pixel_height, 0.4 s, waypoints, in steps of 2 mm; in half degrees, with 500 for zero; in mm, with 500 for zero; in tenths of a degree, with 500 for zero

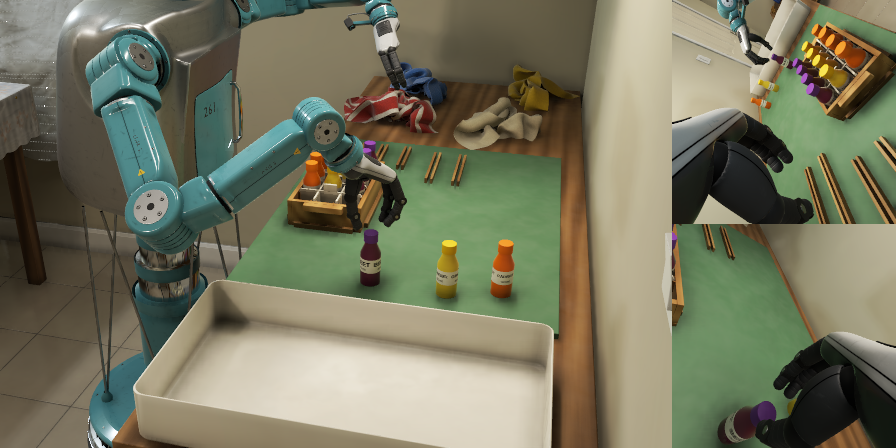R 62 625 1235, 0 100 0, 90 0 44, 36, tips 15 21 125, 21 72 126, 4 73 126. L 144 557 1811, 36 93 -8, 4 7 100, 42, tips 15 -18 125, 21 -76 125, 4 -75 125. Base. Camera 1560, 0 46 89, 100 0 0

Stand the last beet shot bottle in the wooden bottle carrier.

R370231455499502500484t500506500i500490500m500490500 L397079502500500500501t500500500i500500501 B500500500
